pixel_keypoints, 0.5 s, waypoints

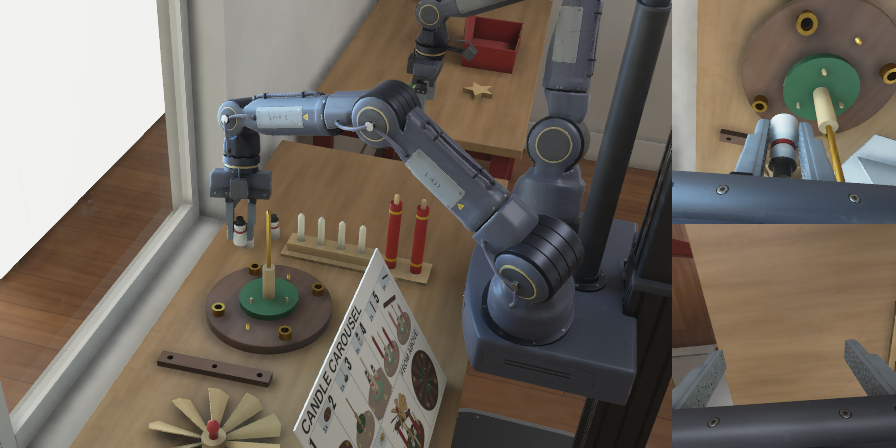R 197 -263 1892, -4 82 57, -29 54 -79, 110. L -182 17 1624, -4 96 26, 100 4 0, 26. Base. Camera 1873, 4 -82 -57

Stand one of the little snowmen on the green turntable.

R592248500 L416451519428539522419541518 B500500500
